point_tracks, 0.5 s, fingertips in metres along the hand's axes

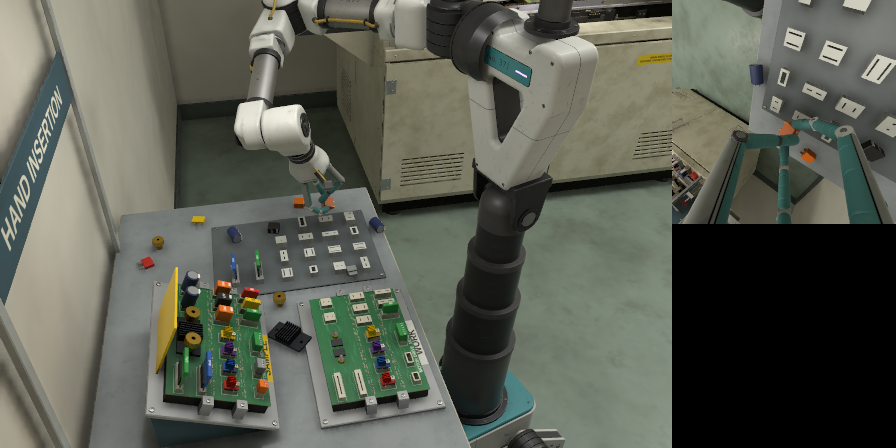R -14 -55 1419, 27 44 86, -96 20 20, 27, tips 0 19 187, 17 11 201, -17 10 200. Base. Camera 892, -1 -79 -61
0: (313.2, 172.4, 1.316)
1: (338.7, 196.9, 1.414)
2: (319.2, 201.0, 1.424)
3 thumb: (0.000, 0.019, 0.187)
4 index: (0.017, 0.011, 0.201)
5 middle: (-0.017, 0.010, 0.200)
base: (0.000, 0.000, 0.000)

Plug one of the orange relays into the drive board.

0: (316.7, 172.8, 1.295)
1: (337.6, 209.1, 1.380)
2: (326.2, 205.0, 1.395)
4 index: (0.006, 0.010, 0.198)
5 middle: (-0.006, 0.009, 0.197)
